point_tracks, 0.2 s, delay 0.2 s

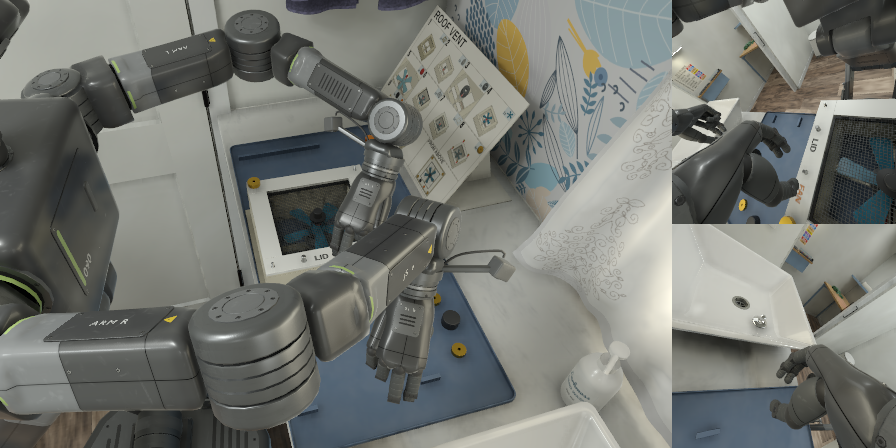R 97 212 732, -2 68 73, -27 70 -66, 32, tips 15 23 124, 24 70 126, 6 70 125, -10 40 66, -21 39 59. L 27 36 902, -2 68 74, 46 -65 61, 38, tips 15 -20 124, 23 -74 126, 6 -74 125, -10 -40 66, -22 -39 60. Base. Camera 822, 2 -68 -74
0: (415.4, 329.2, 0.644)
1: (407.3, 358.5, 0.749)
2: (400.5, 391.7, 0.715)
3: (0.015, 0.023, 0.124)
4: (0.024, 0.070, 0.126)
5: (0.006, 0.070, 0.125)
6: (-0.010, 0.040, 0.066)
7: (-0.021, 0.039, 0.059)
10: (354.2, 193.9, 0.814)
11: (358.1, 232.7, 0.920)
12: (343.1, 255.3, 0.884)
13: (0.015, -0.020, 0.124)
14: (0.023, -0.074, 0.126)
15: (0.006, -0.074, 0.125)
16: (-0.010, -0.040, 0.066)
17: (-0.022, -0.039, 0.060)
base: (0.000, 0.000, 0.000)

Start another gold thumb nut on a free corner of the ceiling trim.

0: (415.6, 328.7, 0.643)
1: (407.6, 358.0, 0.748)
2: (400.7, 391.3, 0.714)
7: (-0.021, 0.040, 0.060)
10: (383.8, 198.5, 0.811)
11: (374.7, 235.9, 0.918)
12: (380.8, 261.6, 0.879)
16: (-0.010, -0.040, 0.065)
17: (-0.021, -0.039, 0.059)
